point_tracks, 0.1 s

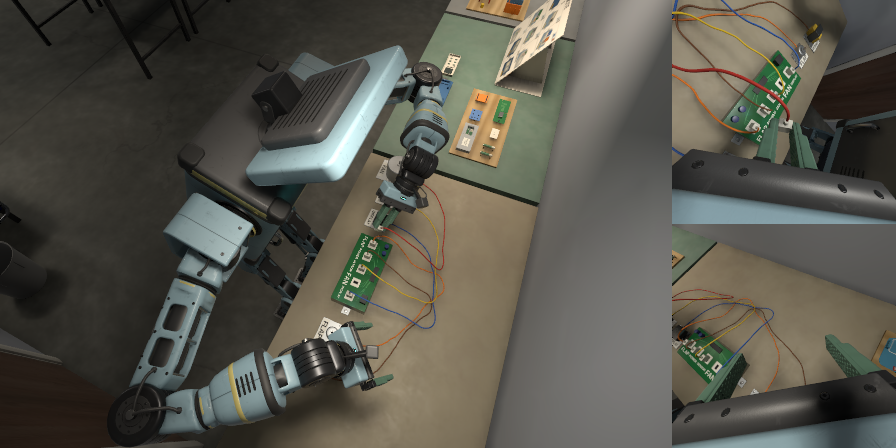R 93 292 833, 65 16 74, 33 82 -47, 110. L 129 3 1043, -45 79 40, -87 -30 -40, 17. Base. Camera 1081, -3 -49 -87
0: (342.2, 356.5, 0.744)
1: (365.1, 323.6, 0.863)
2: (387.0, 379.3, 0.803)
10: (401.9, 189.2, 0.995)
11: (374.5, 222.0, 1.036)
12: (385.0, 225.8, 1.050)
base: (0.000, 0.000, 0.000)

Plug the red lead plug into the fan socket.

0: (342.2, 356.4, 0.745)
1: (365.1, 323.5, 0.864)
2: (387.0, 379.2, 0.803)
10: (393.2, 199.6, 0.994)
11: (370.0, 234.3, 1.036)
12: (376.2, 236.6, 1.041)
